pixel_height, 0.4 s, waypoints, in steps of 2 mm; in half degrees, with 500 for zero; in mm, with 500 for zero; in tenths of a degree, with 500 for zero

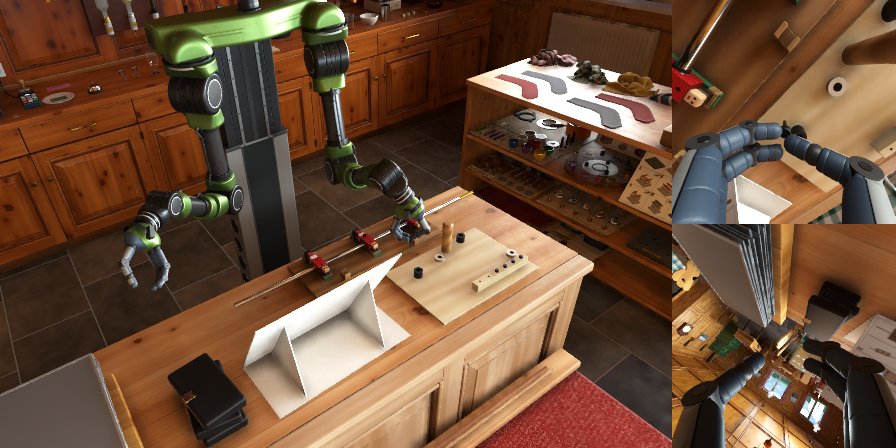R -509 821 947, 16 55 -82, 61 60 52, 41, tips 0 -30 145, 12 29 147, -12 29 147. L 172 992 1288, 4 100 -4, 96 -5 -28, 1, tips 0 9 129, 12 -11 131, -12 -7 130. Base. Camera 1967, -3 58 81, 100 6 0

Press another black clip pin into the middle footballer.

R144282573t500500501i500500501m500500501 L374229491503498504499t500498499i500503499m500500500 B500500500
